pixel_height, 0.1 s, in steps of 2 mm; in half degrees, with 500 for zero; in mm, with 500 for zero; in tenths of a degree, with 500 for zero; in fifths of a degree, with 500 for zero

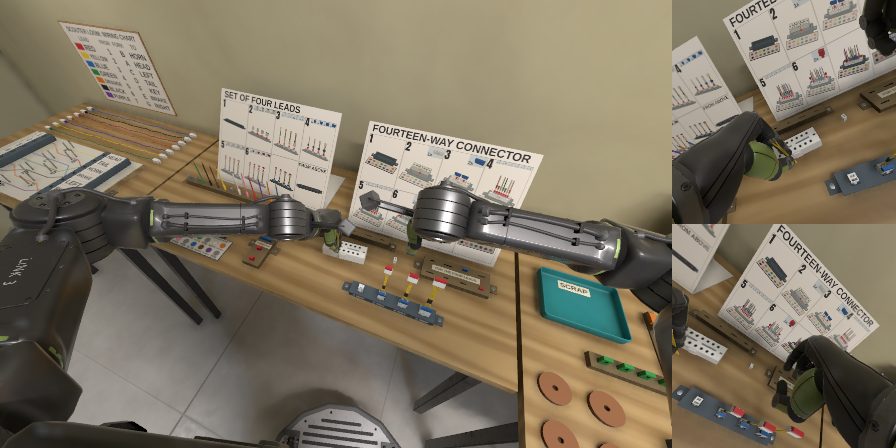R 164 457 346, 0 100 -1, 37 1 93, 7, tips 18 31 106, 18 63 108, 6 44 74, -10 40 66, -22 39 60. L 3 528 395, 22 97 -5, -30 2 -95, 0, tips 15 -37 125, 17 -51 125, 6 -44 67, -10 -41 59, -22 -40 54. Base. Head 6 49. Camera 1427, 0 75 66, 100 0 0

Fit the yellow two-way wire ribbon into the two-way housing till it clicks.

R412242485500500500499t500500500i500499500m500500500r500500500l500500500 L340256453500500500500t501492498i501502499m500500500r500500500l501500501 B500500500
